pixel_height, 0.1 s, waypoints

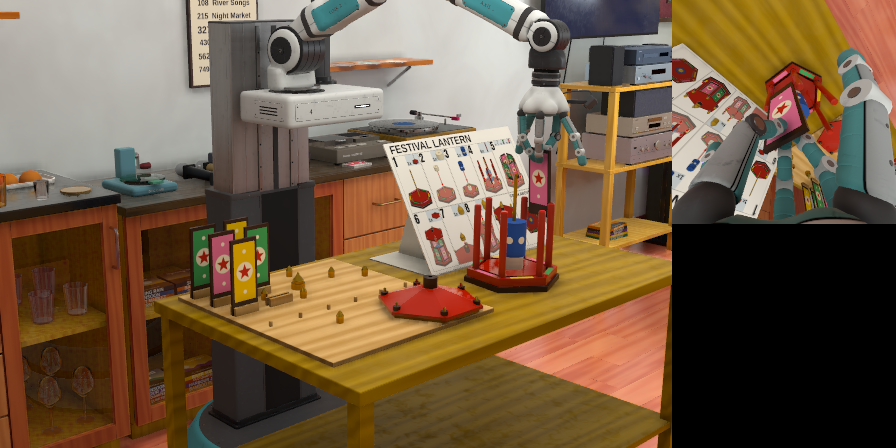R 438 337 1989, -3 100 -2, -83 -4 -56, 1, tips 0 -7 145, 91 -30 144, 6 8 147, -4 8 146, -91 -30 145. Base. Camera 605, 0 24 97, 100 0 0

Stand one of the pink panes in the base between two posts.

R538177219503500496535t502534467i500500500m480474475r520469466l501500500 B500500500
